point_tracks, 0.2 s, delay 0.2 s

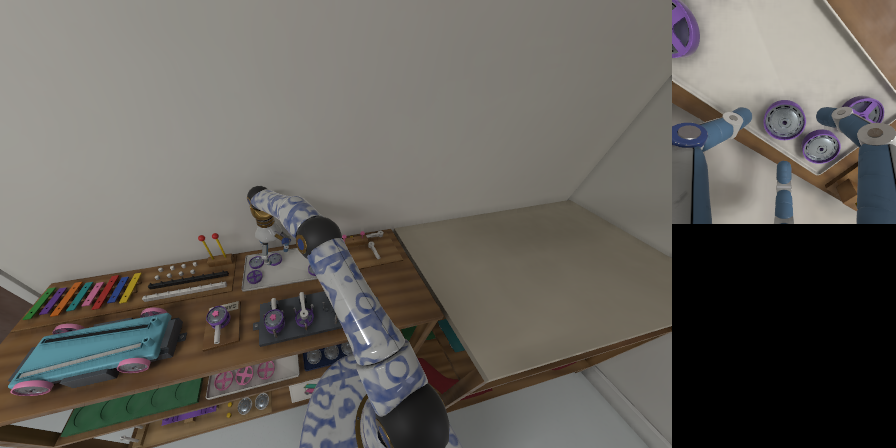R -241 110 864, -1 76 64, -92 24 -30, 76, tips 0 -46 147, 40 23 147, -40 23 147. Base. Camera 1484, 0 -75 -66
0: (266.6, 228.0, 0.787)
1: (284.8, 248.0, 0.878)
2: (259.6, 254.9, 0.850)
3: (0.000, -0.046, 0.147)
4: (0.040, 0.023, 0.147)
5: (-0.040, 0.023, 0.147)
base: (0.000, 0.000, 0.000)

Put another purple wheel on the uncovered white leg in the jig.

0: (266.8, 228.5, 0.788)
1: (284.9, 248.3, 0.881)
2: (259.6, 255.2, 0.851)
3: (0.000, -0.045, 0.147)
